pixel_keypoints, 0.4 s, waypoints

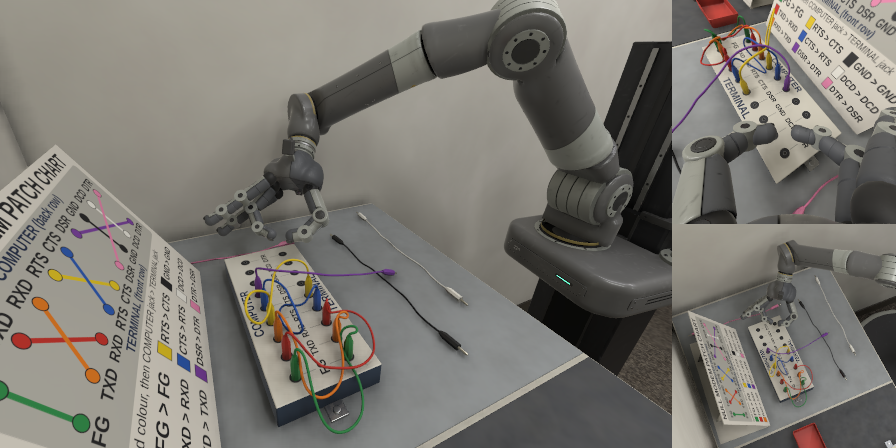R -101 27 609, -16 92 -35, -98 -13 12, 17, tips 0 -21 158, 30 123 159, 0 19 161, -30 124 157. Base. Camera 1213, 1 -89 -46

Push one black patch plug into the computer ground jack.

R473401534479491616459489608t500498500i500503498m500502500r500501499 B500500500
